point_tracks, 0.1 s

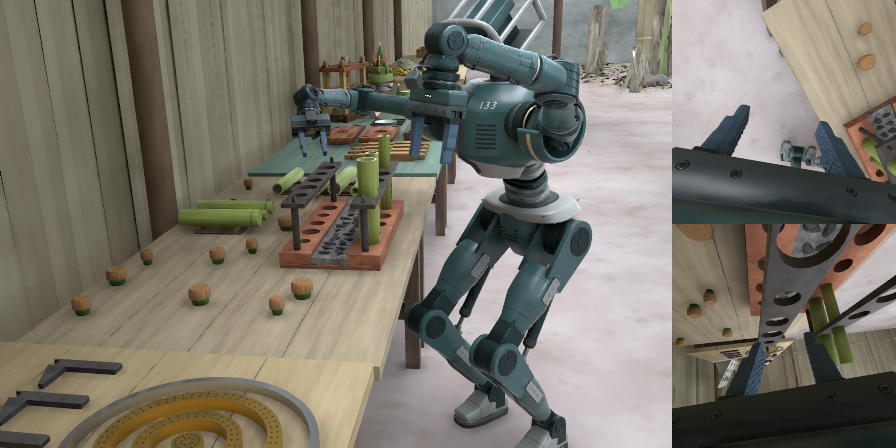R -60 -203 1954, 14 82 -55, 99 -8 13, 46. L 177 -132 1319, -11 97 22, -57 -24 79, 77. Base. Camera 1350, -5 -95 -30
0: (308.7, 118.4, 2.020)
1: (301.9, 151.1, 1.950)
2: (325.3, 149.6, 1.959)
10: (437.9, 88.4, 1.293)
11: (412.3, 148.8, 1.357)
12: (446.7, 157.0, 1.281)
base: (0.000, 0.000, 0.000)

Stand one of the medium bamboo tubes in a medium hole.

0: (301.8, 116.0, 2.040)
1: (293.6, 152.3, 1.988)
2: (316.7, 151.0, 1.994)
10: (438.0, 88.3, 1.293)
11: (412.4, 148.8, 1.357)
12: (446.8, 157.0, 1.281)
